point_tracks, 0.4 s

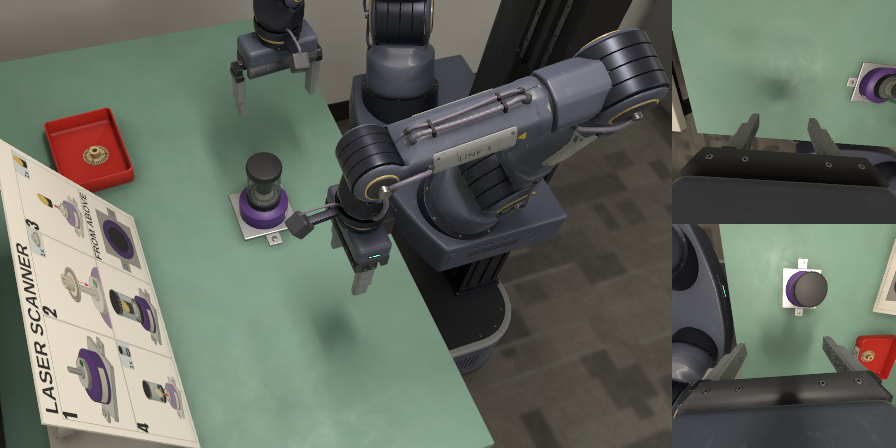R -95 -205 1121, -9 57 82, -88 34 -33, 110. L 18 56 992, -10 57 82, -36 -79 50, 70. Base. Camera 1014, 9 -57 -82
0: (276.8, 35.0, 1.022)
1: (311.6, 83.3, 1.142)
2: (237.4, 105.8, 1.099)
10: (358.6, 213.5, 0.893)
11: (336.7, 237.1, 1.014)
12: (360.0, 289.1, 0.969)
base: (0.000, 0.000, 0.000)

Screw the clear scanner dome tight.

0: (277.4, 33.5, 1.023)
1: (312.2, 81.6, 1.143)
2: (238.0, 104.1, 1.100)
10: (358.4, 213.7, 0.894)
11: (336.6, 237.4, 1.014)
12: (359.9, 289.3, 0.969)
